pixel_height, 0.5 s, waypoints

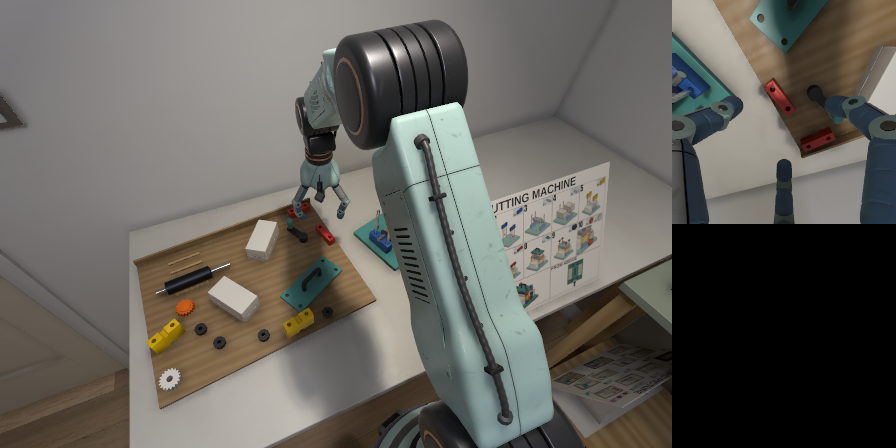R -36 585 585, 0 100 -1, -88 0 47, 89, tips 0 -52 146, 45 26 146, -45 26 146. Base. Head -39 48. Camera 722, 0 74 67, 100 0 0

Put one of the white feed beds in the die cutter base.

R252224094500464500501t500500500i500500500m500500500 B500500500 E501500
